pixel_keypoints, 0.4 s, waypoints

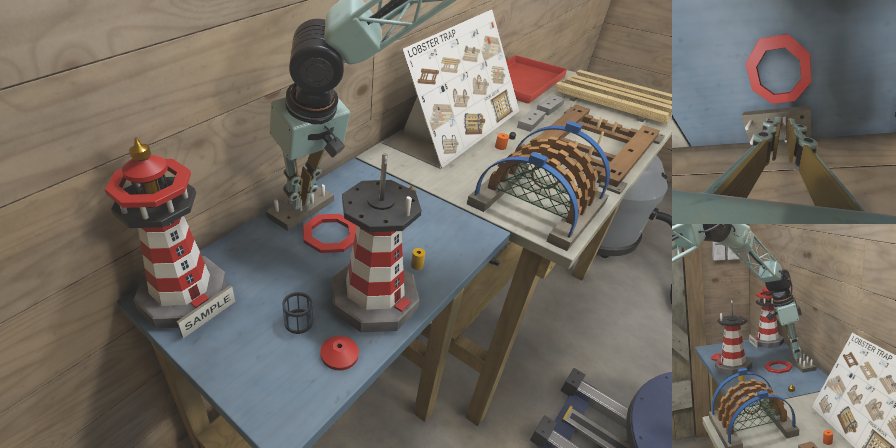R -77 -61 1020, -14 60 79, -84 35 -42, 11. Camera 664, 0 -77 -64

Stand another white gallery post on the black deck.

R468393497467452495459456499
